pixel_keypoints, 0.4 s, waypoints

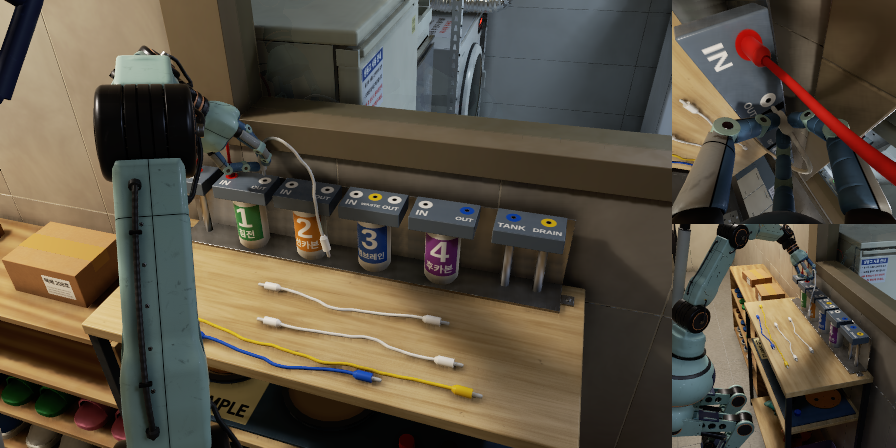R -142 -119 1100, 62 45 65, 66 -75 -11, 10, tips 0 -14 144, 12 7 145, -11 6 146. Base. Camera 718, -5 -82 -57

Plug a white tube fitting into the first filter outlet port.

R376350501418413503430392503t500504499i472493481m530494479 B500500500
